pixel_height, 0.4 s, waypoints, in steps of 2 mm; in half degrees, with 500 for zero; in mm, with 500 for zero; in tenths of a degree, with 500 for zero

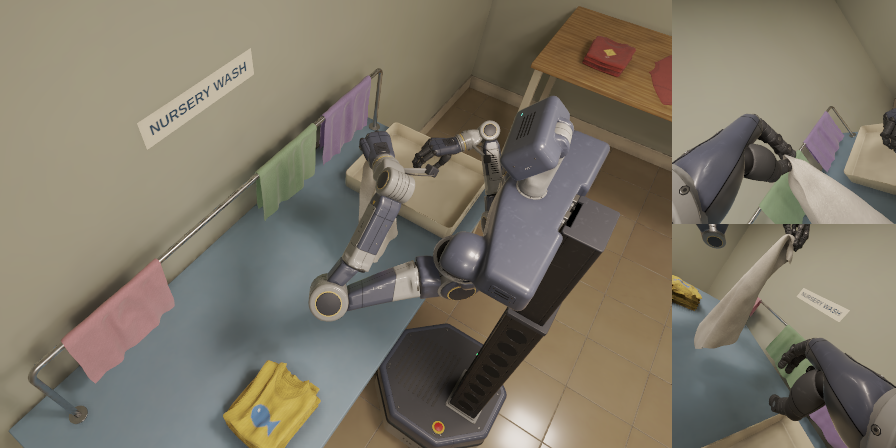R 320 1155 1135, -55 82 -14, -79 -57 -21, 42, tips 15 19 124, 23 75 125, 6 75 125, -10 40 66, -22 39 60. L 130 895 936, -10 82 57, 14 58 -80, 0, tips 14 -37 125, 25 -47 125, 9 -50 127, -10 -43 56, -22 -42 51. Base. Camera 2218, 2 79 61, 100 -3 0

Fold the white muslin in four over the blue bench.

R422167531500500500501t500500500i500500500m500500500r500500500l500500500 L376151661500500500500t503480493i497507497m497509495r500500500l500500500 B500526500
